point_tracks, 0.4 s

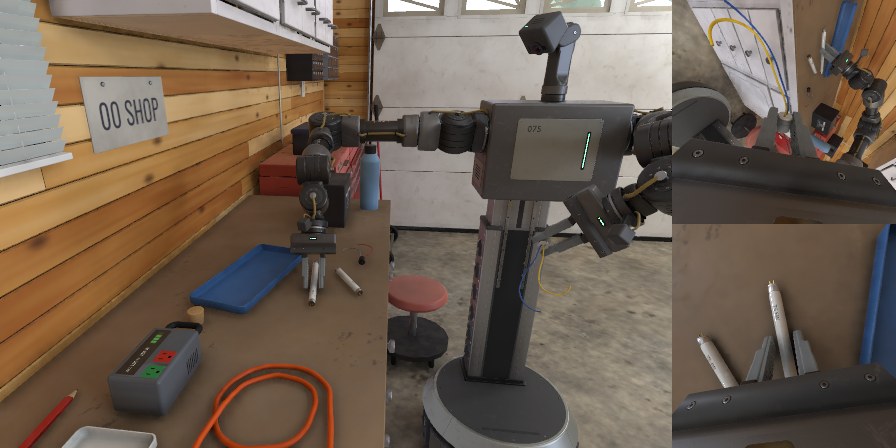R -55 145 999, 0 98 -17, -100 0 0, 26. L 385 37 762, -60 44 67, -51 -86 11, 18. Camera 492, 0 -94 -34
0: (312.9, 233.6, 1.020)
1: (321.9, 282.6, 0.999)
2: (303.0, 282.6, 0.999)
10: (611.0, 213.1, 0.682)
11: (537.4, 234.1, 0.764)
12: (549.0, 251.8, 0.760)

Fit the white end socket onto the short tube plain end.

0: (313.0, 228.9, 1.016)
1: (322.9, 277.9, 0.995)
2: (302.3, 277.9, 0.995)
10: (611.1, 213.0, 0.682)
11: (540.2, 238.2, 0.763)
12: (546.3, 247.6, 0.760)
